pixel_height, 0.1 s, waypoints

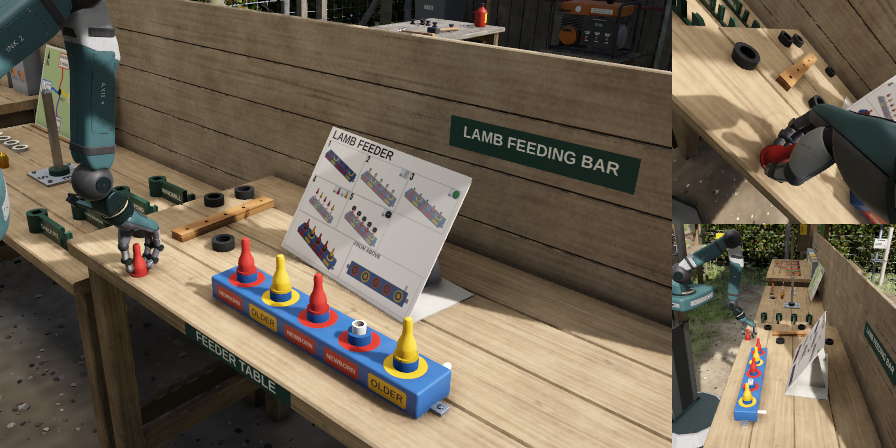R -411 675 1283, -7 99 -8, 62 11 77, 25, tips 16 22 125, 24 63 126, 7 63 126. Base. Camera 698, 0 41 91, 100 -1 0

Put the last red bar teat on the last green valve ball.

R139261024500501500485t500512498i499495499m500494498 B499500500
